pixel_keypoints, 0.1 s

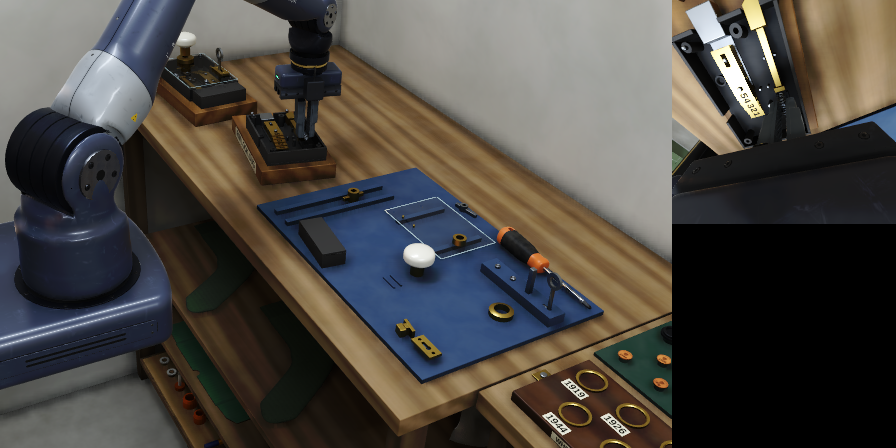R -57 -171 1564, -7 84 53, 95 -11 31, 9. Base. Camera 755, 7 -84 -53

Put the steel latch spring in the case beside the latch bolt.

R472269500464361501474360500 B500500500
